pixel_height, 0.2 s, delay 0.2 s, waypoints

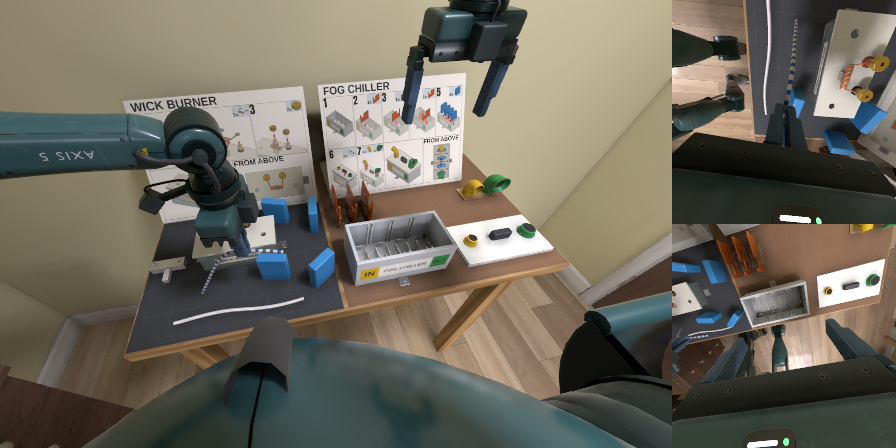R 166 180 395, 0 100 -1, 98 0 21, 110. L -167 373 281, 0 100 0, -6 0 100, 5. Base. Camera 525, 0 74 67, 100 0 0

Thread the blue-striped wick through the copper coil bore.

R444110345501500500500 L208232154500501500495 B500500500
